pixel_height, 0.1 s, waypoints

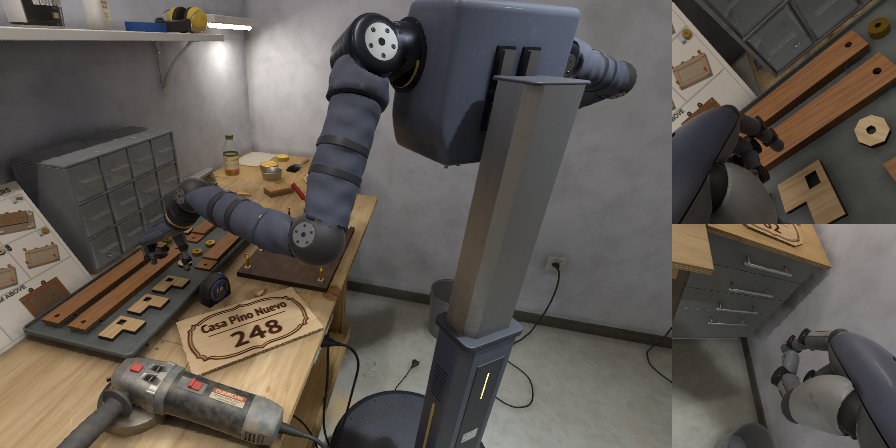R 485 422 1333, 0 100 0, -59 0 81, 0, tips 33 78 94, 29 109 122, 5 40 64, -10 38 59, -22 37 54. L -380 497 760, 0 100 1, 97 0 -25, 49, tips 15 -3 124, 15 -91 126, 6 -44 74, -10 -40 66, -21 -39 59. Base. Camera 586, 2 45 90, 100 -4 0

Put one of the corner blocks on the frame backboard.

R461169164t500500501i500500500r500500500l500500500 L170268071499500500500t500500500i500500500m500500500r500499500l500500501 B500500500
